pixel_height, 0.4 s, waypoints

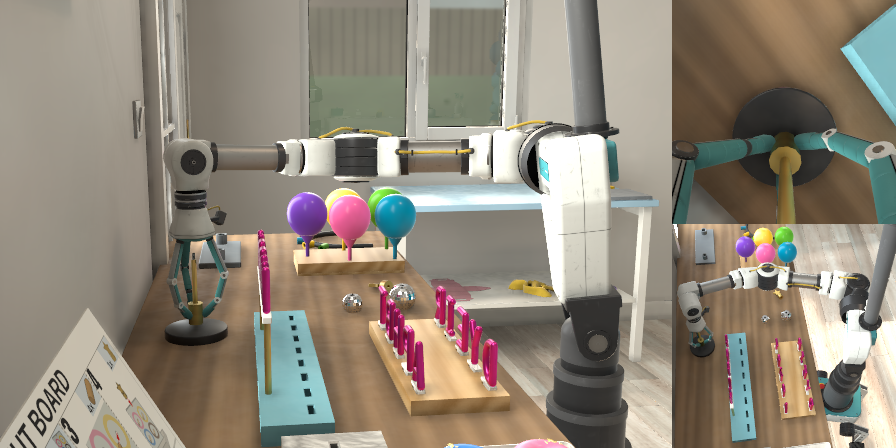R -271 445 1447, 0 100 0, 46 0 -89, 21, tips 0 -16 199, 15 9 199, -15 9 199. Base. Camera 493, 0 19 98, 100 0 0

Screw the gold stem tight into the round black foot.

R194311048500615500485t500514495i479491492m521488491 B500500500
